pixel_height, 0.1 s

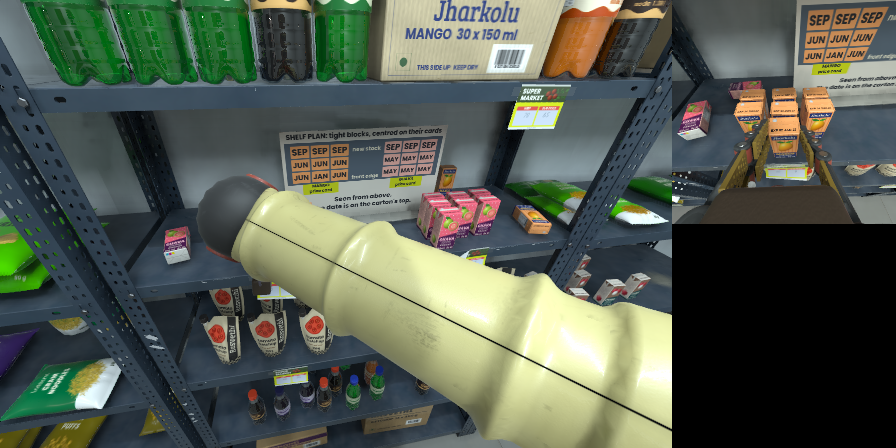R -127 301 449, -13 59 80, 99 -1 17, 45. Base. Head -10 32. Camera 397, 0 53 85, 100 0 0

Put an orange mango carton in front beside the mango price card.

R271233089501500500513 B500500500 E500501
